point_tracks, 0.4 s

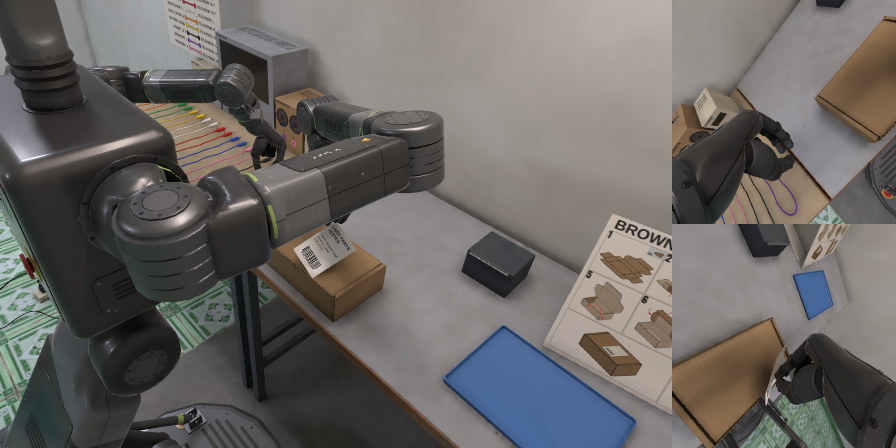R -18 -6 948, -40 79 46, 84 52 -16, 0, tips 12 38 123, 19 48 125, 6 44 68, -10 41 61, -22 40 55. L -176 -129 1096, -28 82 49, -84 4 -55, 8, tips 15 -35 124, 24 -58 125, 6 -58 125, -10 -41 66, -21 -39 60. Base. Camera 1555, 6 -79 -61
0: (350.4, 172.5, 0.893)
1: (322.8, 217.9, 0.950)
2: (330.7, 222.8, 0.947)
3: (0.012, 0.038, 0.123)
4: (0.019, 0.048, 0.125)
5: (0.006, 0.044, 0.068)
6: (-0.010, 0.041, 0.061)
7: (-0.022, 0.040, 0.055)
10: (273.4, 124.4, 1.036)
11: (257.7, 170.1, 1.088)
12: (268.2, 170.3, 1.103)
13: (0.015, -0.035, 0.124)
14: (0.024, -0.058, 0.125)
15: (0.006, -0.058, 0.125)
16: (-0.010, -0.041, 0.066)
17: (-0.021, -0.039, 0.060)
base: (0.000, 0.000, 0.000)

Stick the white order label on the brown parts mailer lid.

0: (350.9, 171.8, 0.919)
1: (323.7, 216.9, 0.972)
2: (331.6, 221.8, 0.969)
3: (0.013, 0.042, 0.122)
4: (0.019, 0.050, 0.125)
7: (-0.021, 0.040, 0.055)
10: (273.3, 124.4, 1.037)
11: (257.6, 170.0, 1.088)
12: (268.2, 170.3, 1.104)
14: (0.024, -0.059, 0.125)
16: (-0.010, -0.041, 0.067)
